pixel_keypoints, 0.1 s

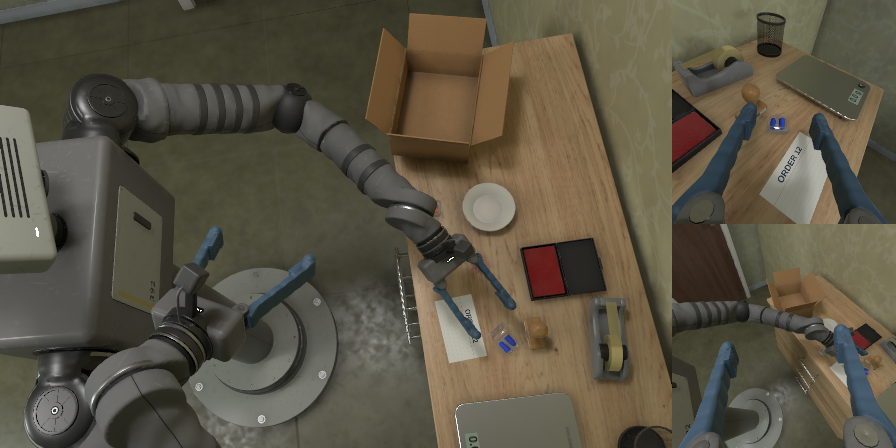R -99 38 782, 41 -54 73, 91 25 -32, 124. L 290 173 1123, 61 79 10, -78 62 -8, 70. Camera 1239, -14 -31 -94

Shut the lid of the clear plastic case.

R373631500378521500473565500 L619565507638661505674617505
